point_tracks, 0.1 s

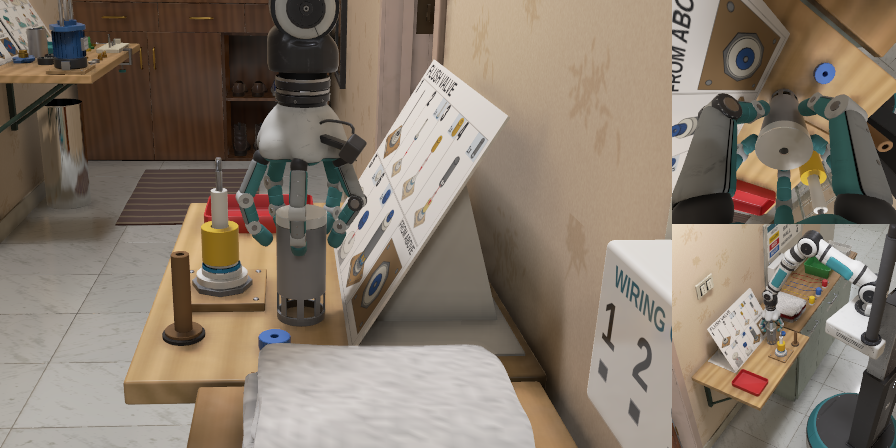R -40 8 913, -2 95 33, -94 -13 32, 66, tips 0 -40 147, 39 -13 146, 25 34 147, -24 33 147, -38 -12 147. Camera 1157, 2 -94 -33
0: (301.4, 127.5, 0.874)
1: (335.5, 234.7, 0.900)
2: (267.0, 224.8, 0.927)
3: (0.000, -0.040, 0.147)
4: (0.039, -0.013, 0.146)
5: (0.025, 0.034, 0.147)
6: (-0.024, 0.033, 0.147)
7: (-0.038, -0.012, 0.147)

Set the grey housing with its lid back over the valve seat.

0: (300.6, 132.0, 0.875)
1: (331.5, 238.2, 0.902)
2: (270.5, 229.3, 0.928)
3: (0.000, -0.035, 0.147)
4: (0.035, -0.011, 0.146)
5: (0.022, 0.030, 0.147)
6: (-0.021, 0.029, 0.147)
7: (-0.033, -0.011, 0.147)
